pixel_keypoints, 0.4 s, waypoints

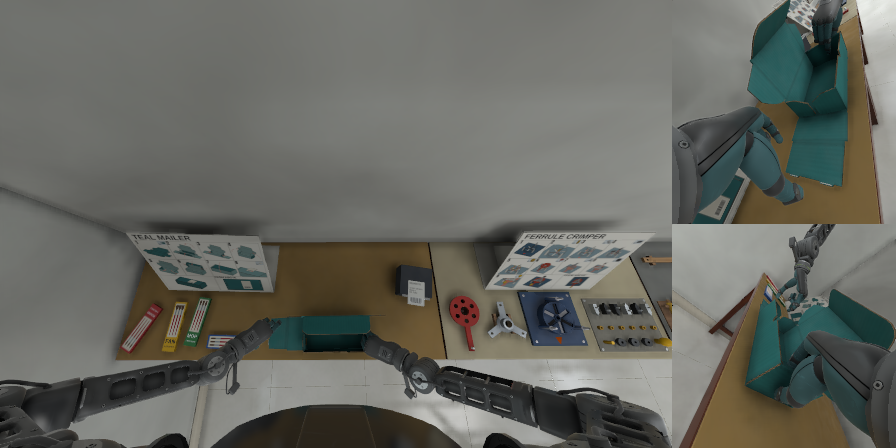R 114 408 806, -19 0 98, -93 -31 -18, 2, tips 13 33 124, 17 53 124, 6 46 61, -10 43 56. L -238 378 795, 2 25 97, -77 62 -14, 47, tips 15 -3 124, 15 -86 121, 6 -43 74, -10 -40 66. Base. Head 0 69. Camera 1695, 0 -36 -93

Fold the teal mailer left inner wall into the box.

R542696519532668515529667517t503510498i501498499m500498502r500500500 L420674522427663524438651518t500485483i501510486m500500500r500500500 B500500500
